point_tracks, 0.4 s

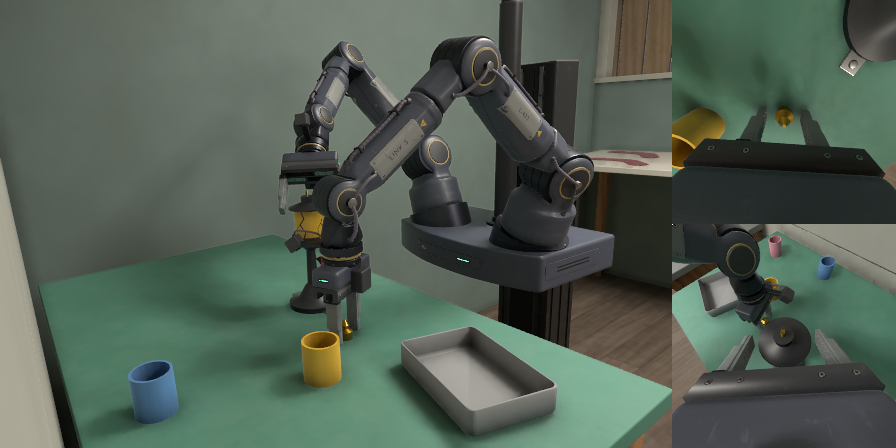R -52 -34 894, -2 82 -58, -100 4 9, 88. L 15 177 789, 5 97 24, 51 -23 83, 49. Base. Camera 375, -5 -97 -24
0: (310.4, 158.3, 0.963)
1: (335.7, 203.8, 0.889)
2: (279.3, 206.1, 0.898)
10: (340.8, 260.6, 0.760)
11: (354.0, 320.6, 0.817)
12: (333.6, 337.6, 0.761)
base: (0.000, 0.000, 0.000)

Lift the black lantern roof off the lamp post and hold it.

0: (310.1, 161.9, 0.957)
1: (329.4, 208.2, 0.883)
2: (284.1, 209.9, 0.891)
10: (340.8, 260.3, 0.760)
11: (354.2, 320.2, 0.818)
12: (333.3, 337.6, 0.760)
